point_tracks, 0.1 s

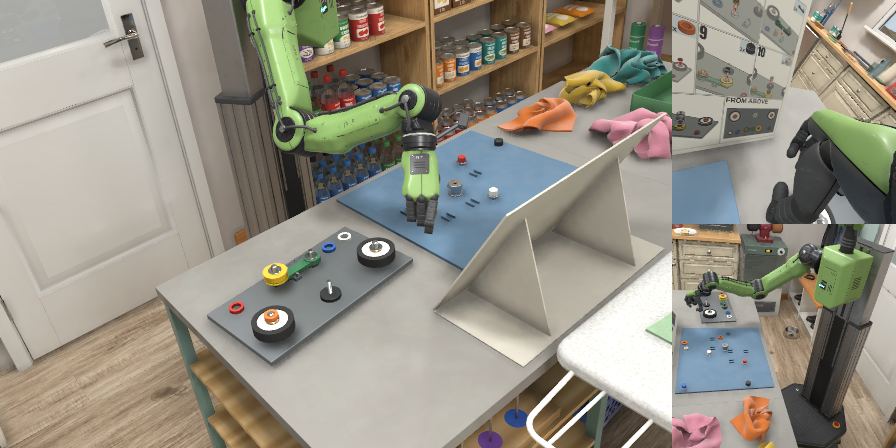R 173 2 1185, 12 83 54, -14 55 -82, 21, tips 17 22 106, 17 72 108, 7 43 74, -10 40 66. Base. Camera 760, -12 -83 -54
0: (426.0, 166.8, 1.120)
1: (428.8, 217.9, 1.201)
2: (428.3, 230.2, 1.168)
3: (0.017, 0.022, 0.106)
4: (0.017, 0.072, 0.108)
5: (0.007, 0.043, 0.074)
6: (-0.010, 0.040, 0.066)
base: (0.000, 0.000, 0.000)

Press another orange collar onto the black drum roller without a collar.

0: (425.8, 166.8, 1.120)
1: (428.7, 217.9, 1.202)
2: (428.2, 230.2, 1.168)
3: (0.017, 0.022, 0.107)
base: (0.000, 0.000, 0.102)
